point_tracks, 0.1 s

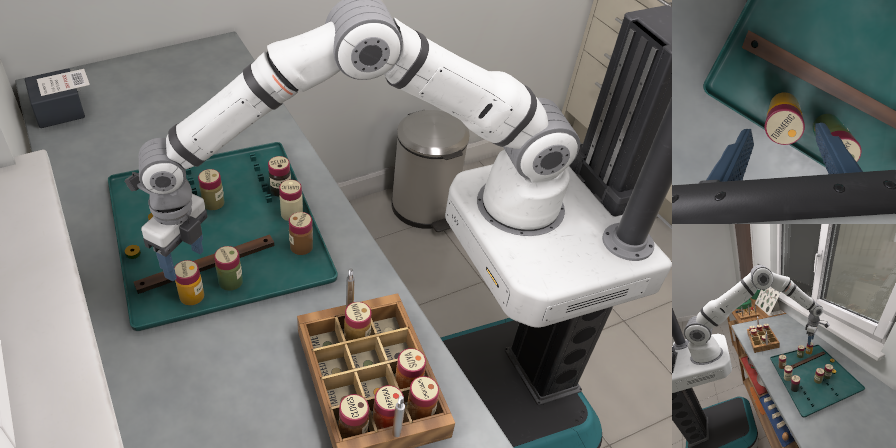R -275 65 1280, 0 70 71, 52 -61 60, 64. Base. Camera 1071, 0 -70 -71
0: (171.8, 211.6, 1.194)
1: (167.2, 274.2, 1.254)
2: (197.5, 244.3, 1.305)
base: (0.000, 0.000, 0.000)

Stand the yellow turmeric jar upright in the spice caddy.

0: (173.8, 221.4, 1.210)
1: (169.2, 282.7, 1.271)
2: (199.1, 252.8, 1.321)
